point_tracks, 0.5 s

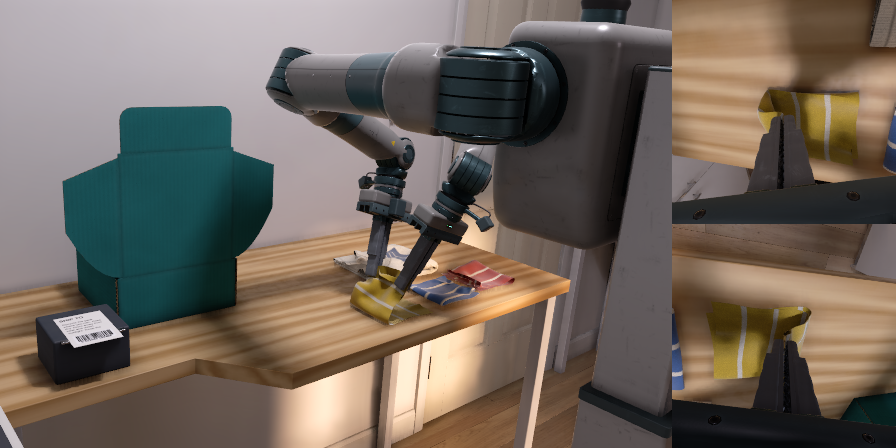R 138 121 1329, -48 85 23, -68 -19 -71, 3. L 80 100 1389, -19 98 -7, 68 18 71, 2. Base. Camera 547, 6 -96 -27
0: (432.4, 232.5, 1.301)
1: (405.7, 282.5, 1.337)
2: (399.1, 281.2, 1.321)
10: (382.5, 215.1, 1.398)
11: (375.7, 270.5, 1.397)
12: (369.0, 269.1, 1.381)
base: (0.000, 0.000, 0.000)

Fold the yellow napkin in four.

0: (450.5, 248.9, 1.360)
1: (420.9, 296.7, 1.381)
2: (414.7, 293.7, 1.364)
10: (401.6, 231.6, 1.461)
11: (391.2, 284.0, 1.442)
12: (385.6, 281.3, 1.427)
